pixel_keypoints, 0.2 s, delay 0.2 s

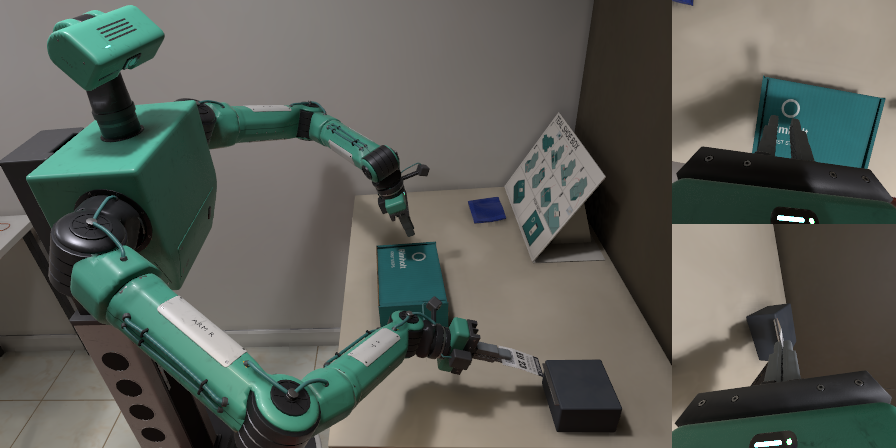R 335 264 1021, 97 22 7, 22 -80 -56, 0. L 193 13 1344, 42 77 49, -5 56 -83, 17. Base. Camera 940, -12 -83 -55

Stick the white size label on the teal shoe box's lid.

R569636559623655555625648559 L556452500 B500500500
